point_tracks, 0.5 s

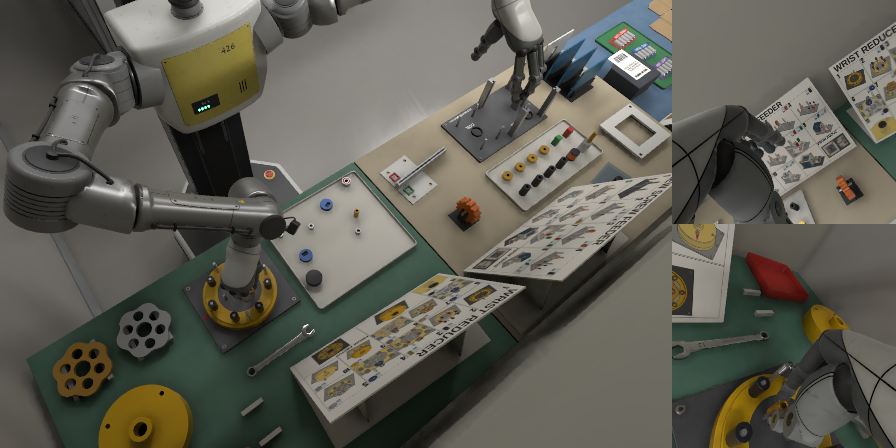R -187 146 989, -4 46 89, -32 84 -45, 1, tips 16 38 134, 17 61 135, 7 48 68, -11 47 60. L 308 -287 865, -4 46 89, -60 -72 35, 104, tips 9 10 133, 25 -112 135, 7 -113 135, -11 -113 131. Base. Camera 1025, 4 -46 -88
0: (242.0, 269.3, 0.882)
1: (251.8, 285.4, 0.993)
2: (248.0, 293.9, 0.984)
3: (0.016, 0.038, 0.134)
4: (0.017, 0.061, 0.135)
5: (0.007, 0.048, 0.068)
6: (-0.011, 0.047, 0.060)
10: (520.6, 20.2, 0.759)
11: (472.4, 55.0, 0.887)
12: (519.0, 94.0, 0.844)
13: (0.009, 0.010, 0.133)
14: (0.025, -0.112, 0.135)
15: (0.007, -0.113, 0.135)
16: (-0.011, -0.113, 0.131)
base: (0.000, 0.000, 0.000)

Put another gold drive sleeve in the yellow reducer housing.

0: (242.8, 271.9, 0.894)
1: (252.4, 287.6, 1.005)
2: (248.8, 295.7, 0.996)
3: (0.017, 0.052, 0.130)
4: (0.020, 0.047, 0.130)
10: (520.7, 20.1, 0.759)
11: (472.5, 54.9, 0.887)
12: (519.0, 93.8, 0.844)
